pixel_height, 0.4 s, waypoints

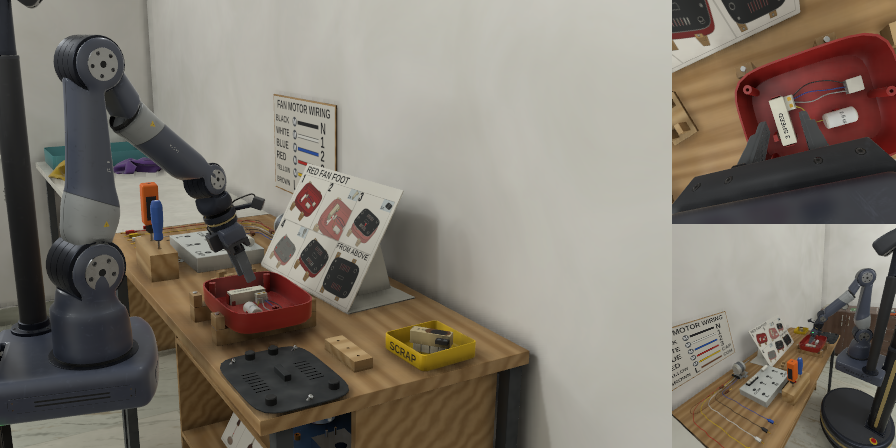R -198 511 1538, 32 94 14, 46 -2 -89, 45. Base. Camera 617, 0 25 97, 100 0 0

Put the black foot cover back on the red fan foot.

R251268134498529493495 B500500500
